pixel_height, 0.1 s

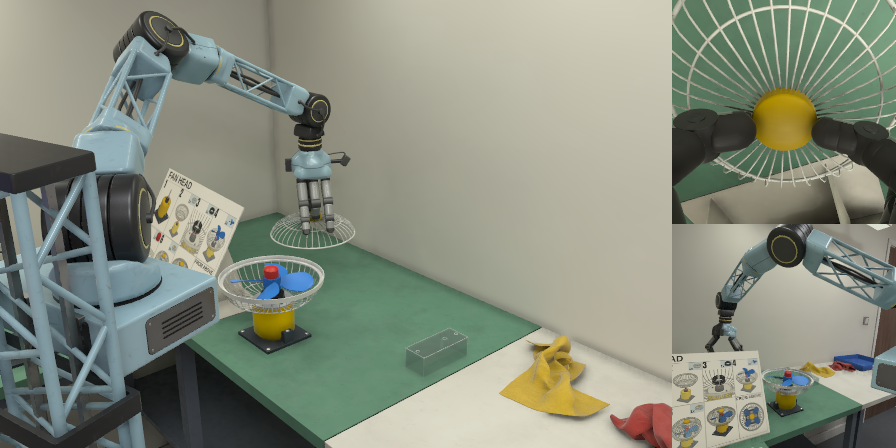R -72 632 1774, 0 100 2, 17 2 -99, 37, tips 0 -31 159, 30 103 172, 0 29 160, -30 107 171. Base. Camera 807, -1 35 94, 100 2 0

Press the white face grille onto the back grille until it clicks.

R318208206498502500485t500509495i500494503m500485494r500502498
